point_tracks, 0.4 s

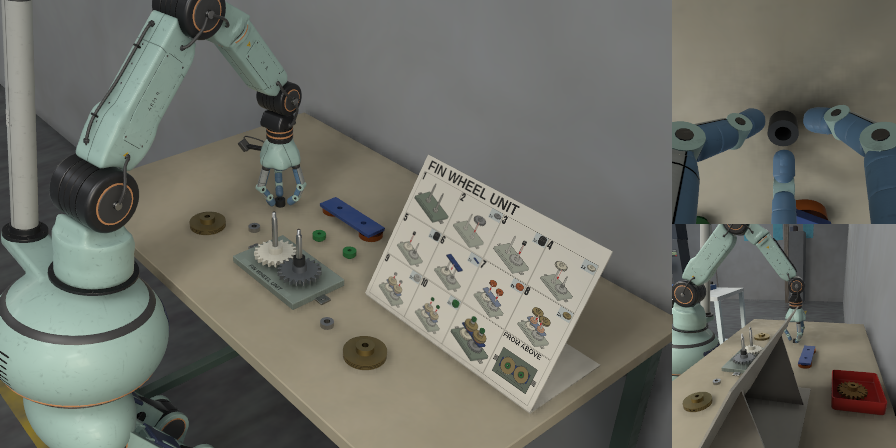R -127 -63 1987, -2 85 53, 78 -32 54, 34, tips 0 -25 147, 22 13 147, -21 12 147. Base. Camera 1883, 1 -84 -54
0: (279.0, 149.3, 1.923)
1: (270.3, 199.3, 1.973)
2: (289.2, 192.2, 2.002)
3: (0.000, -0.025, 0.147)
4: (0.022, 0.013, 0.147)
5: (-0.021, 0.012, 0.147)
base: (0.000, 0.000, 0.000)

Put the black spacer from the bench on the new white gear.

0: (278.8, 152.6, 1.927)
1: (274.9, 200.6, 1.984)
2: (284.3, 197.0, 1.998)
3: (0.000, -0.015, 0.147)
4: (0.014, 0.008, 0.147)
5: (-0.013, 0.007, 0.147)
